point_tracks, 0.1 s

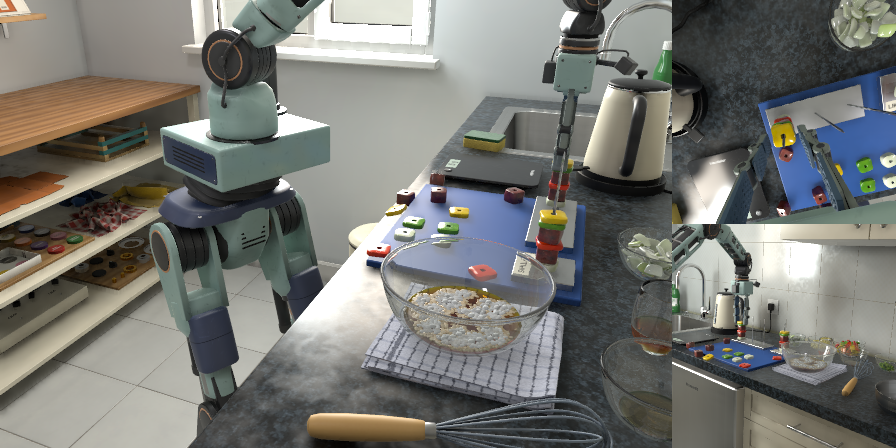R 414 -128 1068, 0 91 41, -38 38 -85, 49. Base. Camera 442, 0 -91 -41
0: (571.1, 87.4, 1.020)
1: (561.5, 148.4, 1.097)
2: (559.6, 158.7, 1.039)
base: (0.000, 0.000, 0.000)

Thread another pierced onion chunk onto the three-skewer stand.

0: (551.6, 83.5, 1.026)
1: (543.4, 144.4, 1.104)
2: (540.5, 154.4, 1.046)
